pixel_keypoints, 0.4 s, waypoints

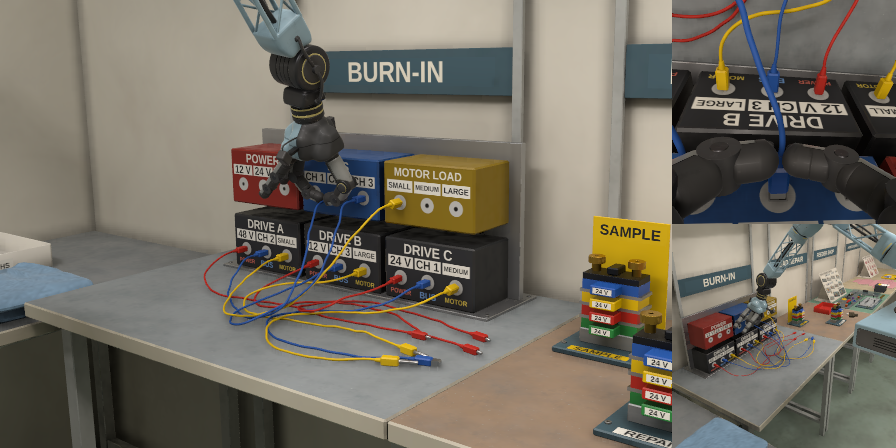R -24 -44 1679, 15 86 49, -80 -19 58, 2, tips 0 -16 158, 30 124 158, 0 9 160, -30 125 157. Camera 1330, -3 -98 -20

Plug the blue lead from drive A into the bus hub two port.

R480379503492463504487461502t500504499i500497503m500497498r500493506
